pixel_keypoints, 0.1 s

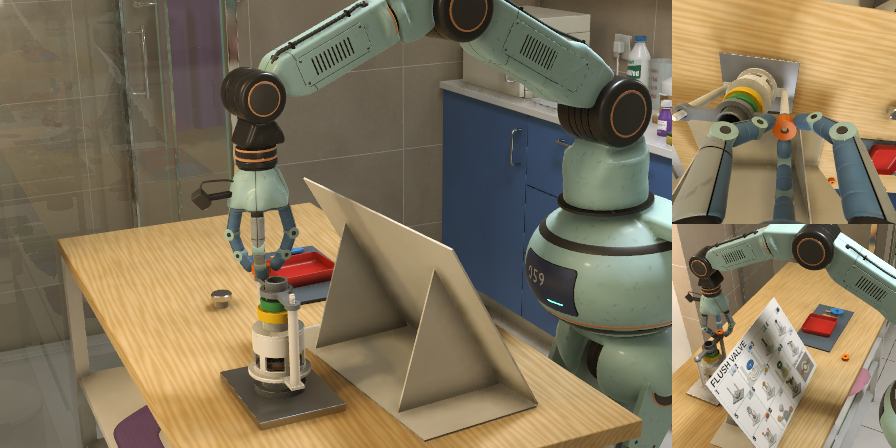R -109 59 1504, 3 95 30, -1 -30 95, 25, tips 0 -20 147, 18 11 147, -18 11 146. Base. Camera 695, -2 -95 -30

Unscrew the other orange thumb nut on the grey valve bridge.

R421441500426565502426551499t500500500i501500500m502498500 B500500500
